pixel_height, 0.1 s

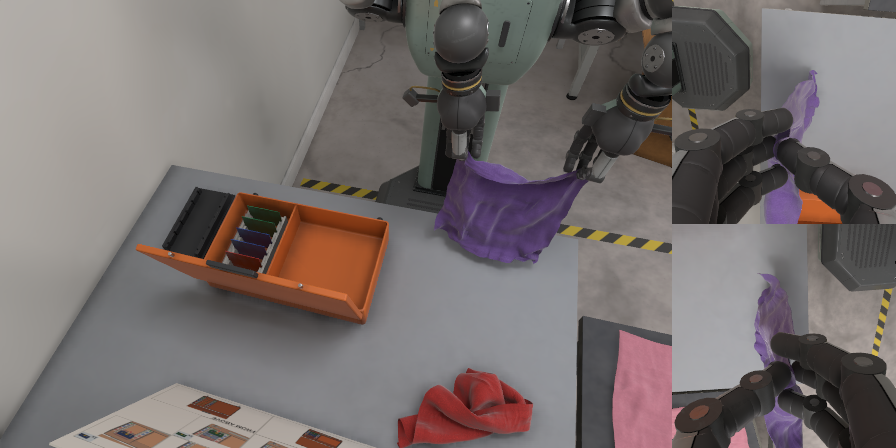R 173 628 562, 14 99 -5, 29 1 96, 0, tips 0 -4 143, 23 1 144, 0 12 148, -23 1 144. L 366 628 504, -13 99 5, -29 1 -96, 0, tips 0 4 142, 23 -4 144, 0 -11 147, -23 -3 144. Base. Camera 896, -7 83 55, 100 9 0

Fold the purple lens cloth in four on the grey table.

R462152267t500508496i500501500m500489496r500500499 L583171267500500500500t500495498i500500500m500509497r500499500 B499500500
